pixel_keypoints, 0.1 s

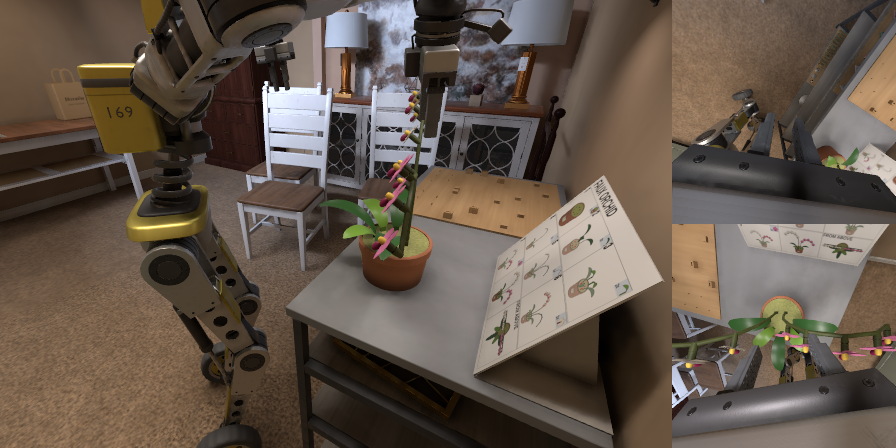R 159 -179 544, 8 76 65, -9 65 -75, 64. L -175 -442 1013, 13 86 50, 97 -1 -24, 26. Base. Camera 1244, 0 -89 -46

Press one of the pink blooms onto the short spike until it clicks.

R615233477602335483602368489 L437231500 B500500500
